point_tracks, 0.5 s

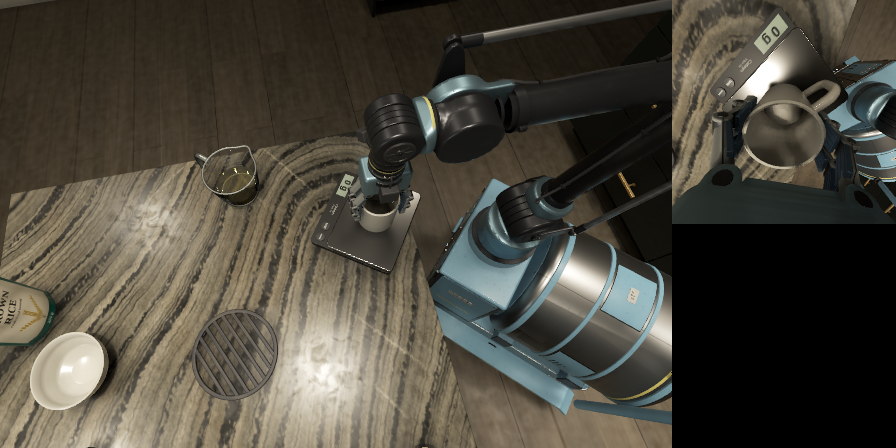R 88 -41 758, 2 37 93, 98 -17 5, 82. Camera 811, -2 -37 -93
0: (383.0, 174.8, 0.647)
1: (353.3, 207.5, 0.756)
2: (400.9, 199.2, 0.761)

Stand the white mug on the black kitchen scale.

0: (381.9, 178.5, 0.660)
1: (355.3, 209.7, 0.769)
2: (397.4, 202.3, 0.774)
